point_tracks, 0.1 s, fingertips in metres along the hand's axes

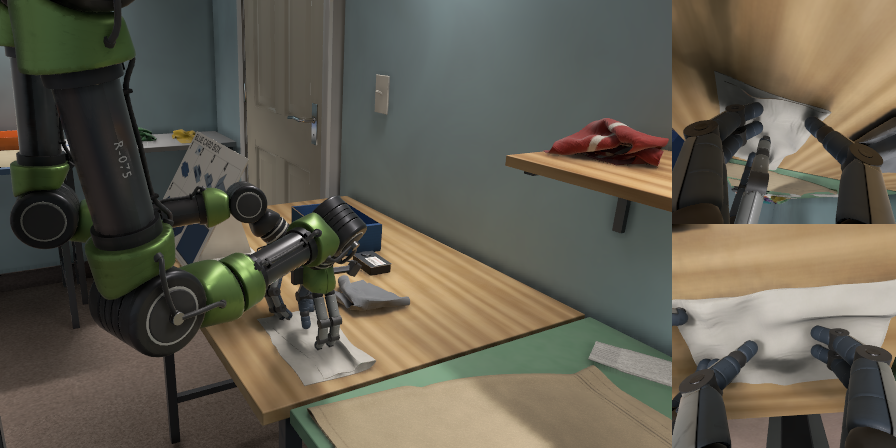R -38 195 1038, -2 95 31, 47 29 -83, 59, tips 0 -38 145, 12 37 147, -12 38 146. L -78 168 1128, 20 98 -5, 75 -12 65, 46, tips 0 32 145, 12 -31 147, -12 -31 147. Base. Camera 537, 3 -95 -32
0: (315.1, 268.9, 1.000)
1: (305.0, 320.3, 1.071)
2: (324.0, 339.3, 1.005)
3 thumb: (0.000, -0.038, 0.145)
4 index: (0.012, 0.037, 0.147)
5 middle: (-0.012, 0.038, 0.146)
10: (284.4, 248.1, 1.134)
11: (308.9, 303.7, 1.150)
12: (282.7, 310.9, 1.107)
13 thumb: (0.000, 0.032, 0.145)
14 index: (0.012, -0.031, 0.147)
15 middle: (-0.012, -0.031, 0.147)
base: (0.000, 0.000, 0.000)

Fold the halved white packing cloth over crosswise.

0: (315.0, 271.8, 1.002)
1: (304.8, 322.8, 1.073)
2: (323.9, 342.1, 1.007)
3 thumb: (0.000, -0.039, 0.145)
4 index: (0.012, 0.038, 0.147)
10: (284.4, 249.4, 1.135)
11: (309.0, 305.1, 1.151)
12: (282.0, 312.4, 1.107)
13 thumb: (0.000, 0.034, 0.146)
15 middle: (-0.012, -0.030, 0.147)
